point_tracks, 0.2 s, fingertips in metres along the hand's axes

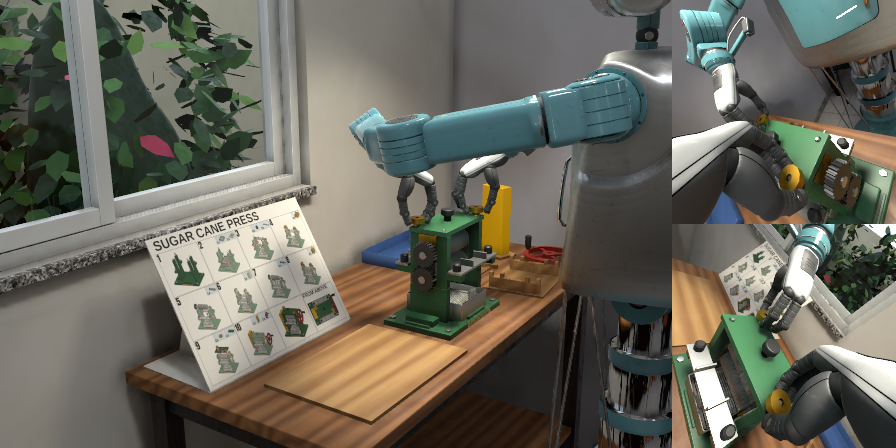R 315 -37 1698, 3 96 26, -99 -1 17, 30, tips 17 25 124, 22 70 126, 4 71 126. L 172 -13 1621, 1 97 25, -89 13 -45, 30, tips 18 -25 124, 21 -70 126, 4 -69 125. Base. Camera 647, -2 -97 -26
0: (476.7, 153.5, 1.667)
1: (487.4, 206.6, 1.694)
2: (464.4, 206.4, 1.702)
3 thumb: (0.017, 0.025, 0.124)
4 index: (0.022, 0.070, 0.126)
5 middle: (0.004, 0.071, 0.126)
10: (416.2, 161.4, 1.591)
11: (405.6, 218.3, 1.610)
12: (425.1, 215.5, 1.632)
13 thumb: (0.018, -0.025, 0.124)
14 index: (0.021, -0.070, 0.126)
15 middle: (0.004, -0.069, 0.125)
base: (0.000, 0.000, 0.000)

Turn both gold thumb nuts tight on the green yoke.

0: (477.1, 153.4, 1.667)
1: (487.4, 205.1, 1.707)
2: (464.8, 207.6, 1.691)
3 thumb: (0.016, 0.022, 0.124)
4 index: (0.021, 0.073, 0.125)
5 middle: (0.004, 0.073, 0.126)
10: (415.6, 161.0, 1.590)
11: (408.9, 219.2, 1.599)
12: (422.0, 213.7, 1.643)
13 thumb: (0.015, -0.022, 0.124)
14 index: (0.021, -0.072, 0.126)
15 middle: (0.004, -0.071, 0.125)
